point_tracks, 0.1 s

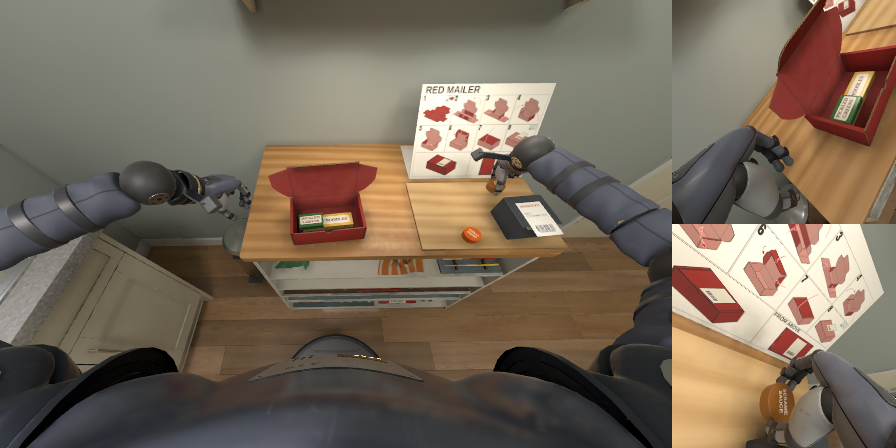R 507 -125 707, 22 60 77, 38 -78 50, 44, tips 15 16 124, 24 75 126, 6 74 125, -10 41 58, -21 40 53. L -256 -38 587, 0 54 84, -41 77 -49, 26, tips 15 -26 125, 24 -67 125, 6 -68 125, -10 -40 66, -22 -39 60. Base. Head 0 57. Camera 1495, 0 -54 -84
0: (510.1, 151.0, 0.615)
1: (495.5, 190.4, 0.691)
2: (496.0, 176.5, 0.722)
3: (0.015, 0.016, 0.124)
4: (0.024, 0.075, 0.126)
5: (0.006, 0.074, 0.125)
6: (-0.010, 0.041, 0.058)
7: (-0.021, 0.040, 0.053)
10: (217.2, 175.8, 0.486)
11: (231.8, 215.3, 0.576)
12: (242.9, 202.3, 0.599)
13: (0.015, -0.026, 0.125)
14: (0.024, -0.067, 0.125)
15: (0.006, -0.068, 0.125)
16: (-0.010, -0.040, 0.066)
17: (-0.022, -0.039, 0.060)
base: (0.000, 0.000, 0.000)
head: (-0.002, 0.998)

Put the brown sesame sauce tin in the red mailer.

0: (500.0, 150.8, 0.599)
1: (486.8, 189.1, 0.679)
2: (486.4, 177.9, 0.704)
3: (0.016, 0.027, 0.122)
4: (0.023, 0.069, 0.125)
5: (0.006, 0.069, 0.124)
6: (-0.011, 0.042, 0.057)
7: (-0.021, 0.041, 0.051)
10: (217.2, 175.8, 0.487)
11: (231.8, 215.3, 0.576)
12: (242.9, 202.3, 0.599)
15: (0.006, -0.067, 0.126)
17: (-0.021, -0.039, 0.060)
